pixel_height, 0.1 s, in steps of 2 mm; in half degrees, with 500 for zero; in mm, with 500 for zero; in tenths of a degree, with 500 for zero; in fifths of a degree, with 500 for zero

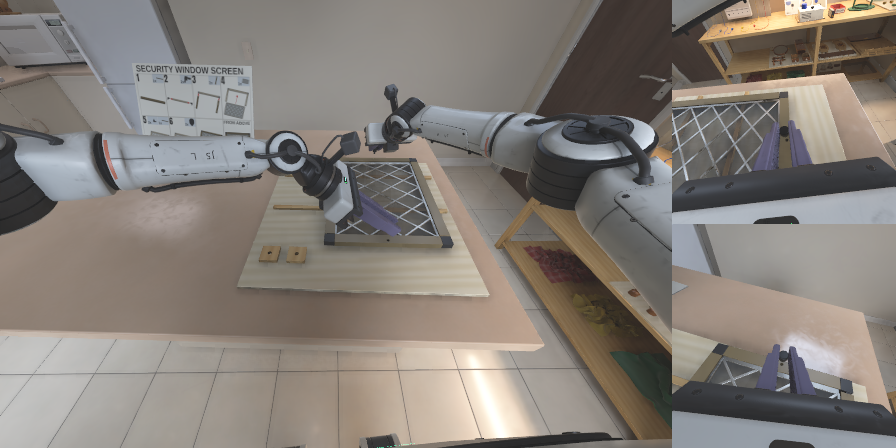R 129 339 699, -11 62 78, 99 0 13, 16. L 117 336 333, 77 64 4, 5 0 -100, 16. Base. Head -5 45. Camera 1315, 0 71 71, 100 0 0

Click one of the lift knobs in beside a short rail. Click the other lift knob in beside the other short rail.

R374146486500500500484 L390225488500500500484 B500500500 E501500
